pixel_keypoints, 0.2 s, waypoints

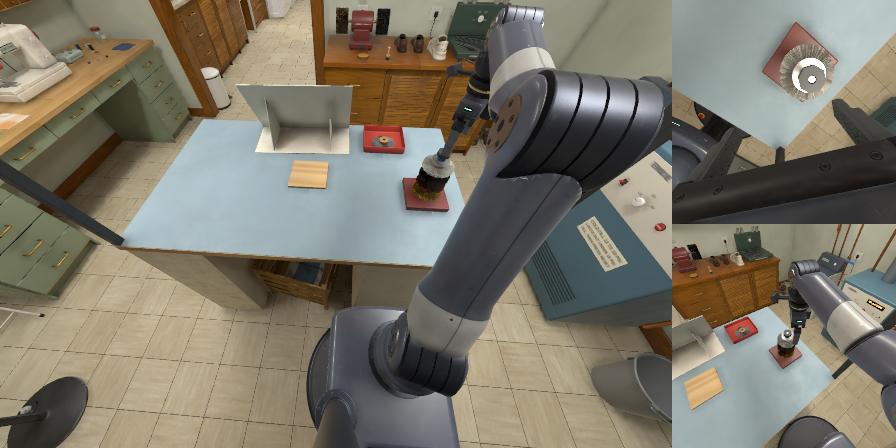R 318 -222 591, 0 55 83, 64 -64 43, 110. Base. Head 4 56. Camera 1492, 0 -56 -83

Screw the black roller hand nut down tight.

done
